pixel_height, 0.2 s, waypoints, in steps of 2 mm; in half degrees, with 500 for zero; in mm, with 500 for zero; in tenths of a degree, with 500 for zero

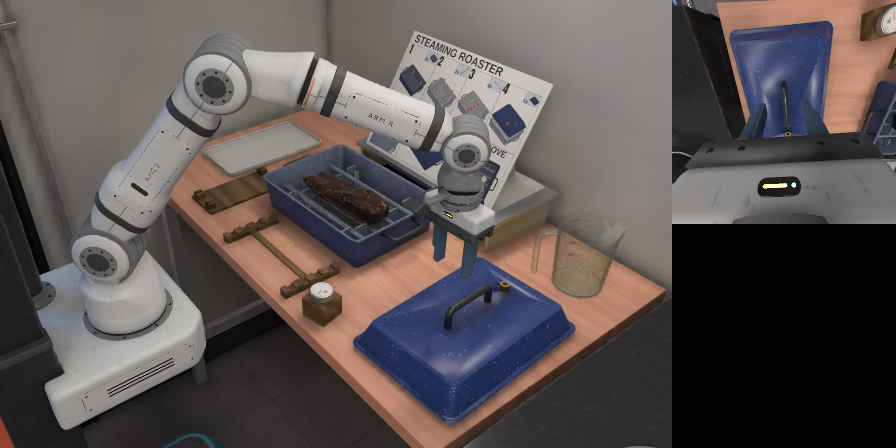R 185 706 892, 0 100 0, -64 0 77, 50. Base. Camera 1781, -1 57 82, 100 2 0

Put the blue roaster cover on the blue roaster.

hold
